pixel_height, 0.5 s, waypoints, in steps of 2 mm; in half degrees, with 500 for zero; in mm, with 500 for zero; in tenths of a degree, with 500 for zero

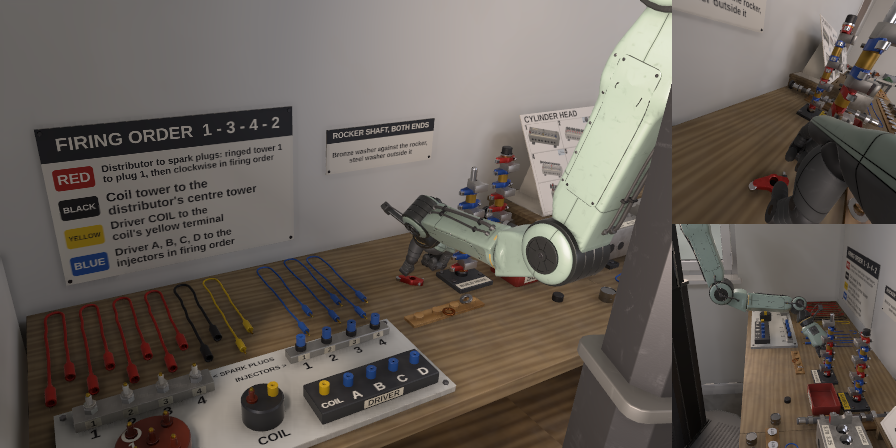R 212 657 1191, -24 94 26, 73 0 68, 21, tips 23 28 129, 22 85 131, 8 52 89, -13 48 79. Base. Camera 1501, 1 41 91, 100 -2 0

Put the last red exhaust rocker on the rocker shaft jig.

R413277408500503500501t500500500i500499500m500500500r500500500 B500500500
